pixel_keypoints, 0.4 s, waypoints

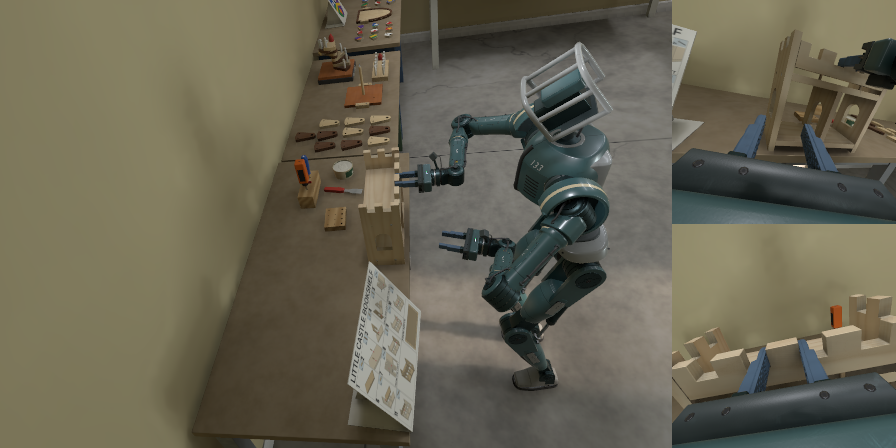R 231 -163 1735, -98 6 20, 10 -70 71, 39. L 383 56 1656, -94 -15 31, 33 -69 64, 50. Base. Camera 1386, -17 -71 -68

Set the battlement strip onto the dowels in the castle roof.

R593429500561444497561424504 L641531500 B500500500
